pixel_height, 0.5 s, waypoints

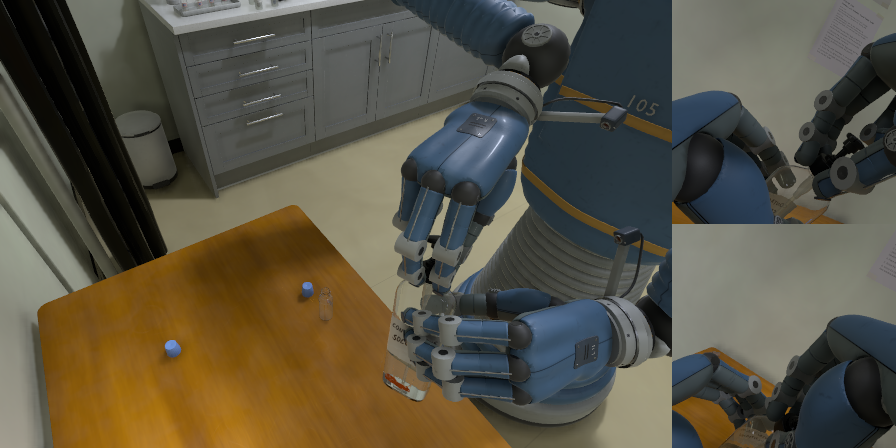R 137 403 336, -19 92 -34, -68 -37 -64, 17, tips 27 51 198, 42 89 199, 11 100 200, -19 69 90. L 129 468 309, -84 35 42, 54 40 75, 39, tips 27 -40 198, 37 -105 199, 7 -105 200, -22 -103 194. Camera 679, 0 69 72, 100 0 0

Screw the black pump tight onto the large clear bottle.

R438268276500500500485t502521493i499495498m499478490r500500500 L427316210501499500485t503477495i500513496m500506498r500504499
